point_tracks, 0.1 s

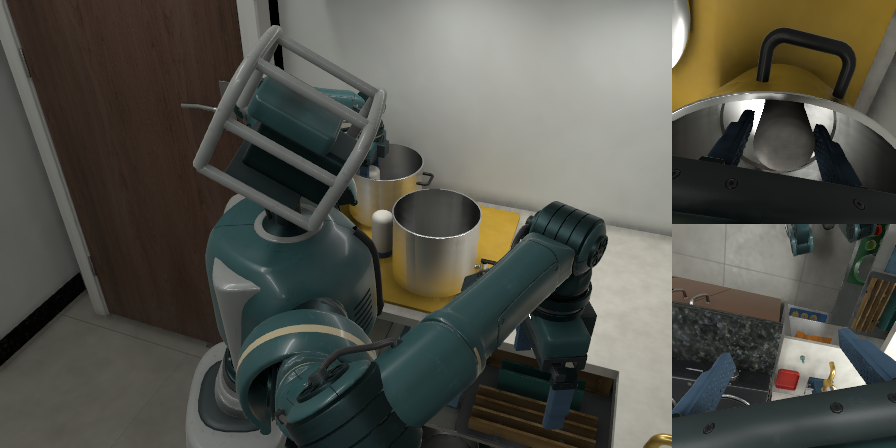R 241 184 764, 4 82 57, -4 -57 82, 110. L 89 -116 1650, 4 82 57, 41 -54 74, 61. Base. Camera 951, -4 -82 -57
0: (552.1, 302.1, 0.695)
1: (553.9, 421.9, 0.711)
2: (521.5, 337.9, 0.817)
10: (369.1, 136.4, 1.581)
11: (375.1, 170.5, 1.680)
12: (363.4, 185.7, 1.620)
base: (0.000, 0.000, 0.000)

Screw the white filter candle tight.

0: (552.0, 302.1, 0.695)
1: (553.9, 421.9, 0.711)
2: (521.5, 337.9, 0.817)
10: (369.2, 136.4, 1.581)
11: (374.4, 170.4, 1.680)
12: (364.1, 185.9, 1.619)
